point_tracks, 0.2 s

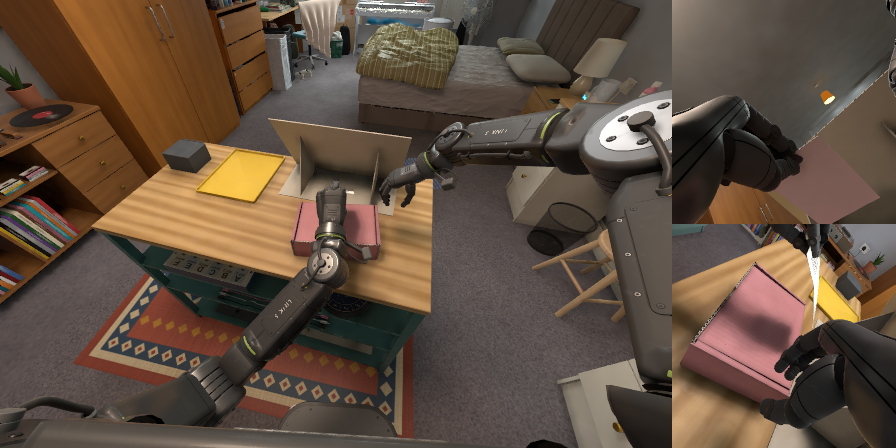R 159 -57 651, 0 66 75, -97 -17 15, 28, tips 13 19 105, 17 60 105, 3 60 105, -10 60 102, -23 62 92. L 8 -78 587, 4 -45 89, -2 89 45, 0, tips 13 -35 103, 20 -40 105, 5 -41 105, -9 -36 47, -18 -35 43. Base. Camera 1404, 0 -66 -75
0: (404.0, 163.8, 0.561)
1: (403.8, 203.0, 0.647)
2: (385.5, 200.2, 0.655)
3: (0.013, 0.019, 0.105)
4: (0.017, 0.060, 0.105)
5: (0.003, 0.060, 0.105)
6: (-0.010, 0.060, 0.102)
7: (-0.023, 0.062, 0.092)
10: (336.2, 211.0, 0.480)
11: (338.0, 194.7, 0.592)
12: (338.2, 186.8, 0.583)
13: (0.013, -0.035, 0.103)
14: (0.020, -0.040, 0.105)
15: (0.005, -0.041, 0.105)
16: (-0.009, -0.036, 0.047)
17: (-0.018, -0.035, 0.043)
base: (0.000, 0.000, 0.000)

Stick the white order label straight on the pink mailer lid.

0: (403.7, 163.8, 0.561)
1: (403.7, 203.0, 0.648)
2: (385.3, 200.2, 0.655)
6: (-0.010, 0.061, 0.102)
10: (335.9, 211.0, 0.480)
11: (337.8, 194.7, 0.592)
12: (338.0, 186.7, 0.583)
13: (0.019, -0.070, 0.080)
14: (0.011, -0.017, 0.090)
15: (0.003, -0.022, 0.091)
base: (0.001, -0.009, 0.007)
